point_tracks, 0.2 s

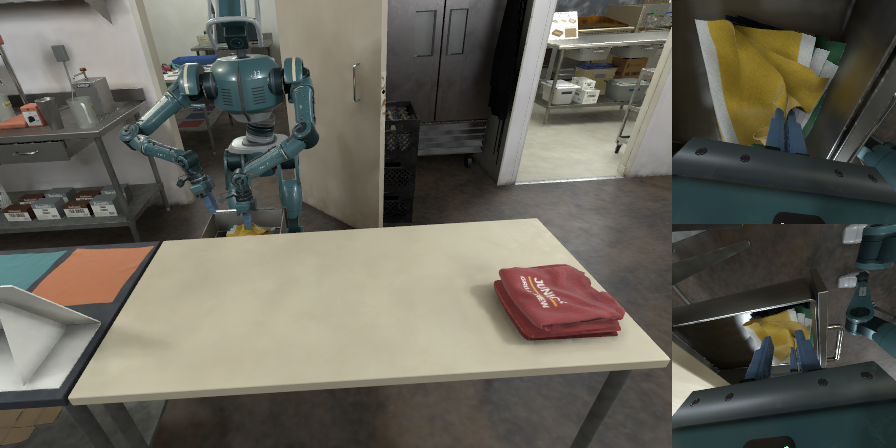R -485 -62 1494, 33 85 41, -2 -43 90, 31. L -356 8 1541, 5 88 47, -2 -47 88, 3. Base. Camera 1524, -5 -85 -53
0: (198.4, 180.3, 1.445)
1: (210.9, 210.0, 1.471)
2: (214.5, 204.9, 1.517)
10: (243.1, 198.2, 1.484)
11: (248.5, 223.5, 1.551)
12: (247.4, 226.3, 1.531)
base: (0.000, 0.000, 0.000)

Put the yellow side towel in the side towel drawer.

0: (197.2, 179.1, 1.444)
1: (209.7, 208.9, 1.470)
2: (213.4, 203.9, 1.517)
10: (243.0, 198.4, 1.483)
11: (248.6, 223.2, 1.553)
12: (247.3, 226.8, 1.527)
